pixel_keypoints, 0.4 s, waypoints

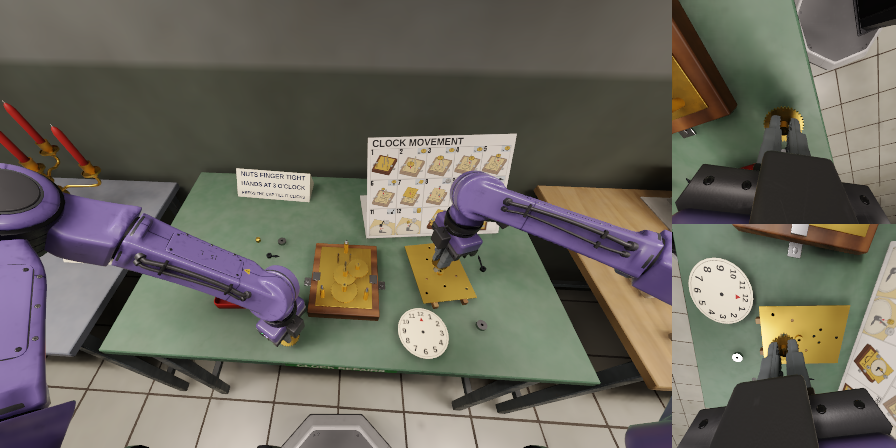R 249 83 646, 0 64 77, -28 -73 62, 11. L -110 252 638, 0 64 77, -55 64 -54, 11. Base. Head 0 50. Camera 696, 0 -64 -77

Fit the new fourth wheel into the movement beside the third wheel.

R622503499607556505602546494 L451587435455632449461621440 B500500500
